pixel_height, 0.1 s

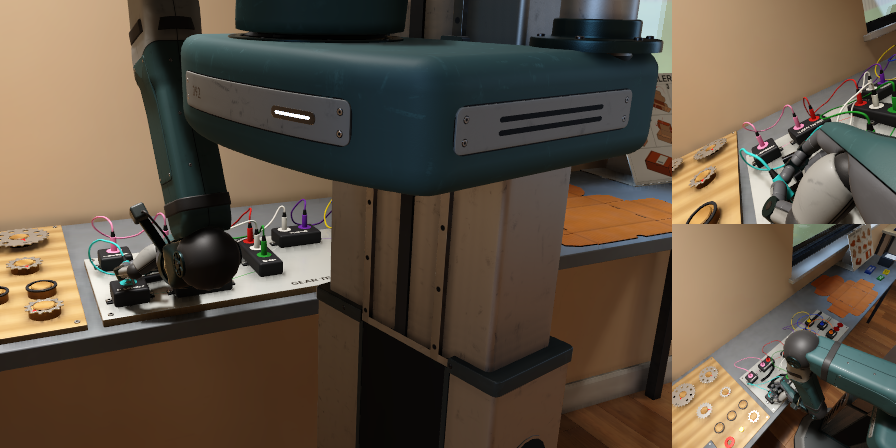R -300 375 922, -85 47 24, 27 1 96, 0, tips 21 37 106, 19 54 107, 6 46 63. Base. Camera 426, 1 31 95, 100 -2 0

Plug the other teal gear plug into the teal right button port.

R122273049500499500501t497516490i504483487m500500499 B500500500
